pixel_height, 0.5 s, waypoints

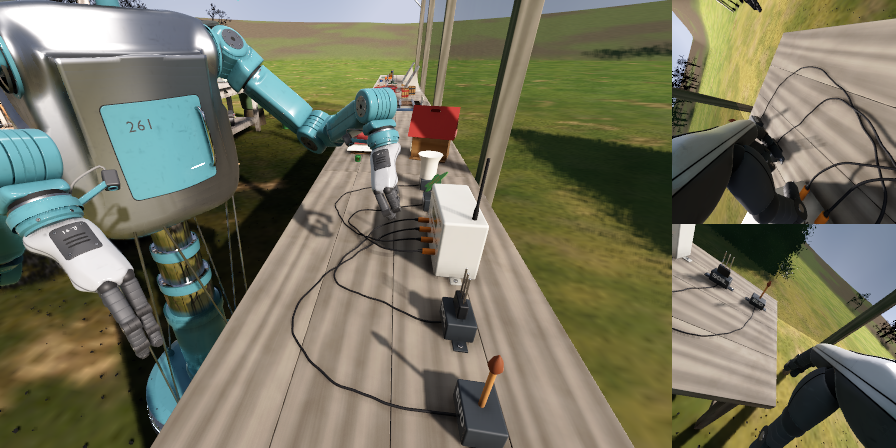R -271 297 284, 0 100 0, 80 0 -60, 96, tips 15 -12 123, 21 106 124, 4 106 125. L 125 306 599, 41 91 13, 19 -22 96, 24, tips 17 -20 106, 16 -74 108, 6 -44 74. Base. Camera 450, -1 49 87, 100 1 0

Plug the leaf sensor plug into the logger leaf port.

R127318153 L392207148500500501500t500500501i500500500m499500499 B500500500
